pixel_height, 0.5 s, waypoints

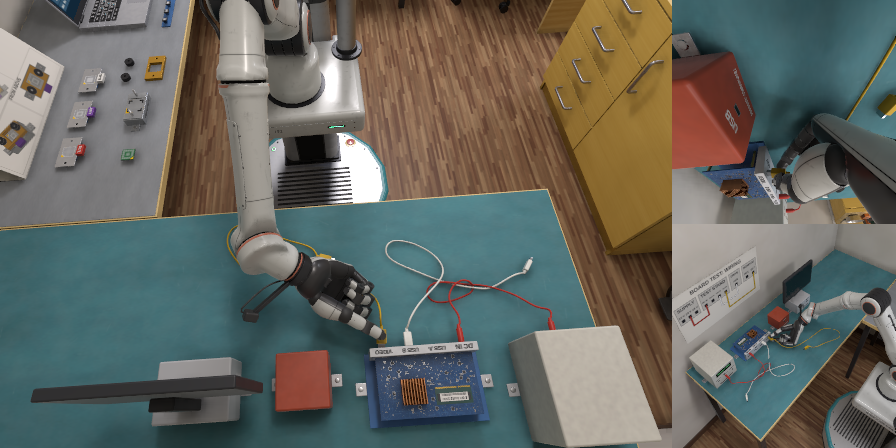R 47 786 139, 81 9 -58, 12 94 31, 0, tips 19 55 176, 23 81 179, 10 64 89, -14 61 79, -31 59 72. Base. Camera 841, -4 90 44, 100 4 0

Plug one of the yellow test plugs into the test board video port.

R375334057500500500500t504520493i504476491m500500500r500500500l501500501 B500500500
